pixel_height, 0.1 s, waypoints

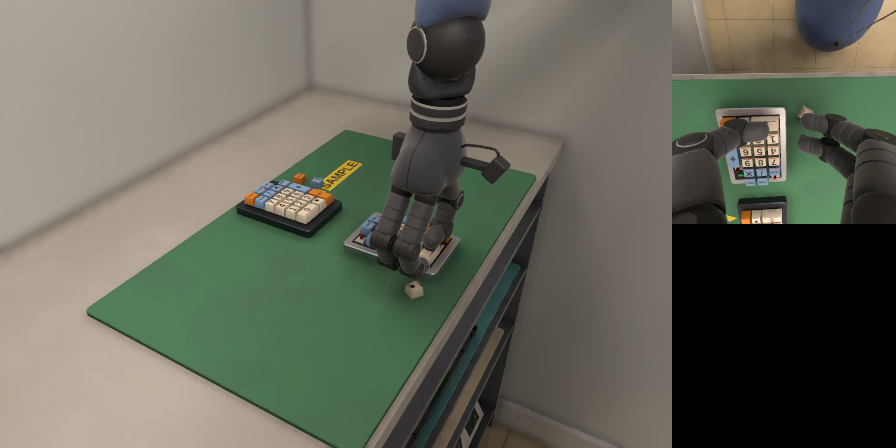R 102 420 560, -3 100 -4, -59 -5 -81, 35, tips 0 -29 159, 15 28 161, -15 28 160. Base. Camera 458, -1 55 83, 100 1 0

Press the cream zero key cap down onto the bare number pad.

R418250049503490498492t500504500i500495500m500495500 B500501500
